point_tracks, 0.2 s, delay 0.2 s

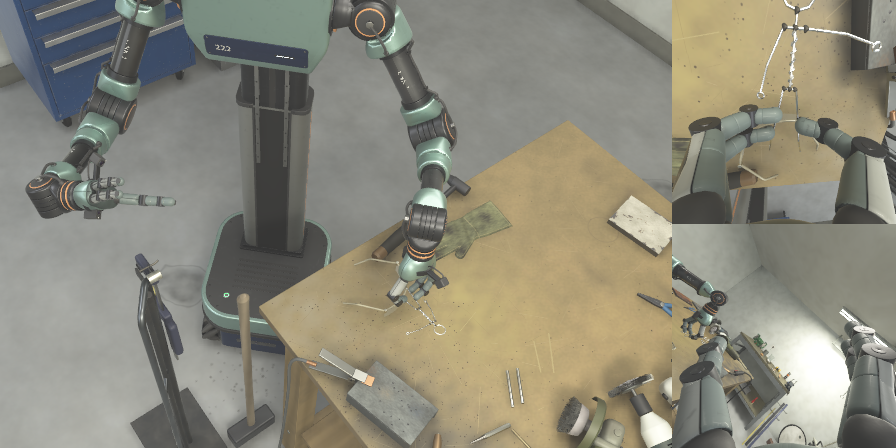R -360 -54 1290, 92 1 -40, -40 -14 -91, 126, tips 0 -75 145, 12 74 147, -12 74 147. L 165 166 1546, -8 72 69, -79 38 -48, 16, tips 0 20 130, 12 -10 129, -12 -17 131. Camera 1428, 8 -59 -81
0: (92.4, 194.6, 1.338)
1: (166.3, 200.8, 1.357)
2: (115.3, 187.1, 1.224)
3: (0.000, -0.075, 0.145)
4: (0.012, 0.074, 0.147)
5: (-0.012, 0.074, 0.147)
10: (417.1, 260.5, 1.463)
11: (402.6, 300.6, 1.537)
12: (414.4, 293.7, 1.555)
13: (0.000, 0.020, 0.130)
14: (0.012, -0.010, 0.129)
15: (-0.012, -0.017, 0.131)

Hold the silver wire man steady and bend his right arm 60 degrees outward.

0: (92.4, 194.9, 1.338)
1: (166.3, 201.0, 1.356)
2: (115.3, 187.5, 1.224)
10: (422.2, 285.8, 1.505)
11: (410.9, 317.2, 1.593)
12: (417.3, 312.2, 1.603)
13: (0.000, 0.018, 0.129)
15: (-0.012, -0.012, 0.129)
